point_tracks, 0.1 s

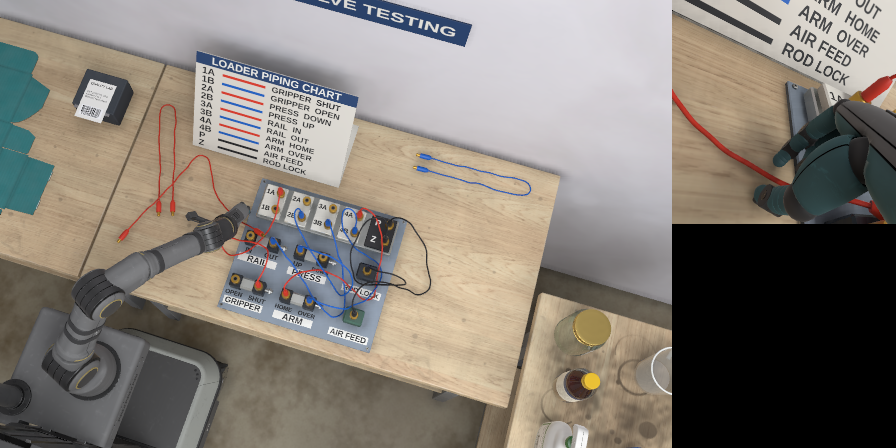R -263 -18 2039, -13 16 98, 72 -67 21, 11, tips 13 23 104, 13 56 105, 5 36 62. Base. Camera 1957, 2 -29 -96
0: (236.6, 208.1, 1.921)
1: (231.9, 220.1, 2.035)
2: (240.5, 212.4, 2.042)
3: (0.013, 0.023, 0.104)
4: (0.013, 0.056, 0.105)
5: (0.005, 0.036, 0.062)
base: (0.000, 0.000, 0.000)

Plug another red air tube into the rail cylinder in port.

0: (236.7, 208.2, 1.922)
1: (232.2, 220.1, 2.036)
2: (240.3, 212.8, 2.042)
3: (0.013, 0.025, 0.104)
4: (0.013, 0.055, 0.105)
